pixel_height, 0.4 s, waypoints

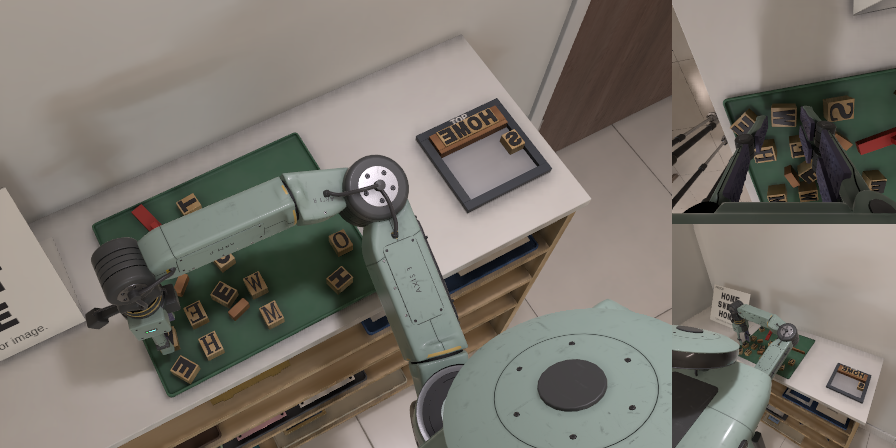R -289 1166 399, 0 100 0, -32 0 95, 41. Base. Camera 1226, -1 89 45, 100 1 0

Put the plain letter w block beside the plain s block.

R164335036500499500505 B500500500
